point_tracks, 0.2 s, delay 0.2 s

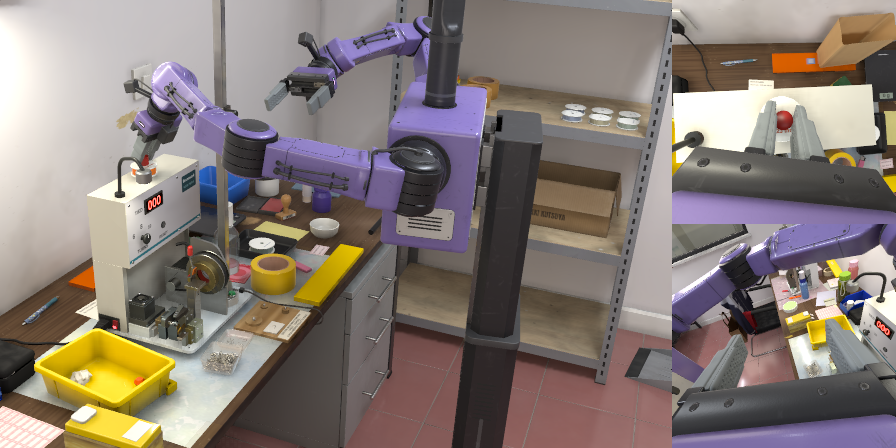R -95 -252 1703, -45 60 -65, -87 -14 47, 94. L -428 -154 1789, -46 64 61, 57 -31 76, 21. Base. Camera 1007, 4 -91 -41
0: (316.5, 76.0, 1.782)
1: (313.0, 105.6, 1.676)
2: (267.3, 101.6, 1.730)
10: (159.7, 114.1, 1.716)
11: (148.8, 151.2, 1.804)
12: (134.8, 155.7, 1.773)
base: (0.000, 0.000, 0.000)

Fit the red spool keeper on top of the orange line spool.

0: (315.3, 76.1, 1.783)
1: (311.6, 105.6, 1.677)
2: (266.1, 101.7, 1.731)
10: (158.6, 114.1, 1.718)
11: (146.9, 152.3, 1.803)
12: (136.4, 155.8, 1.779)
